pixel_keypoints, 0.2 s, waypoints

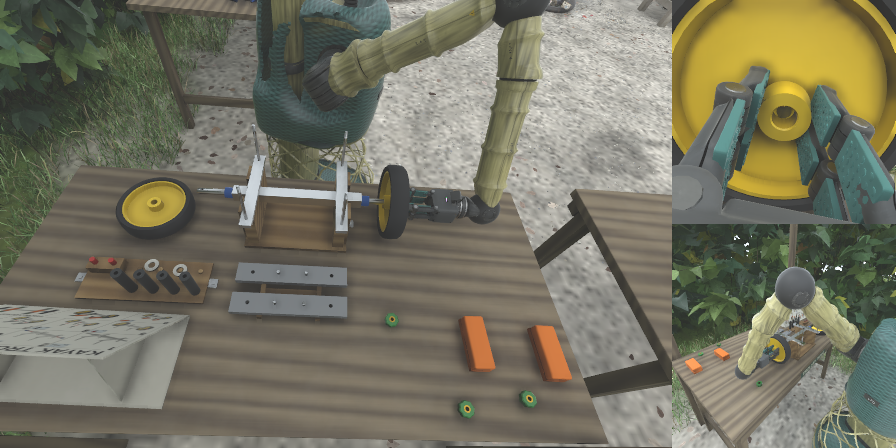R 175 -57 859, -100 -7 -6, 2 -82 58, 33. Base. Camera 768, 8 -57 -82

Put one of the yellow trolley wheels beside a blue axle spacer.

R601472499559476503558458494 B500500500
